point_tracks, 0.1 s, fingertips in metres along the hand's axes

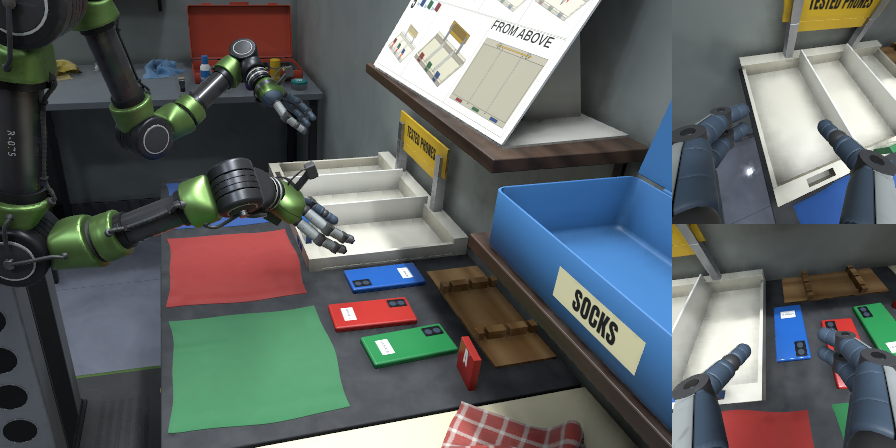R 1 11 1063, 77 45 45, 23 47 -85, 73, tips 0 -46 146, 12 44 147, -12 45 147. L -80 -258 1495, 74 64 19, -13 43 -89, 75, tips 0 47 146, 12 -46 147, -12 -46 147. Base. Camera 625, 3 -88 -47
0: (282.1, 198.6, 1.009)
1: (330.0, 217.5, 1.103)
2: (341.7, 241.9, 1.023)
3 thumb: (0.000, -0.046, 0.146)
4 index: (0.012, 0.044, 0.147)
5 middle: (-0.012, 0.045, 0.147)
10: (267.9, 90.3, 1.471)
11: (300.2, 127.5, 1.452)
12: (307.0, 117.4, 1.537)
13 thumb: (0.000, 0.047, 0.146)
14 index: (0.012, -0.046, 0.147)
15 middle: (-0.012, -0.046, 0.147)
base: (0.000, 0.000, 0.000)

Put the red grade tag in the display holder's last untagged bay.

0: (301.0, 211.5, 0.961)
1: (350.1, 230.5, 1.054)
2: (363.2, 257.1, 0.973)
4 index: (0.012, 0.045, 0.147)
5 middle: (-0.012, 0.044, 0.147)
10: (267.9, 90.3, 1.471)
11: (300.1, 127.5, 1.451)
12: (307.0, 117.4, 1.537)
